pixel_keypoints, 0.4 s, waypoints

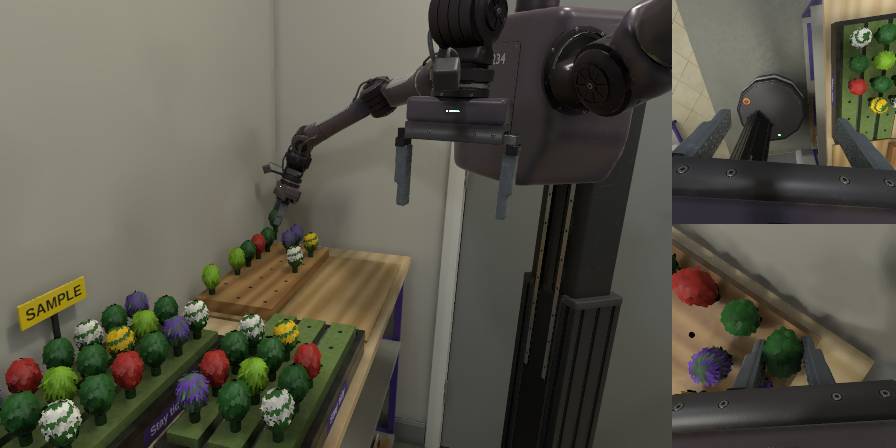R -196 -15 1544, -38 92 12, -38 -27 89, 36. L 138 -28 574, -2 96 27, -88 -15 46, 110. Base. Camera 546, 2 -96 -28

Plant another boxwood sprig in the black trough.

R455416448443472451439467446 L623311500 B500500500
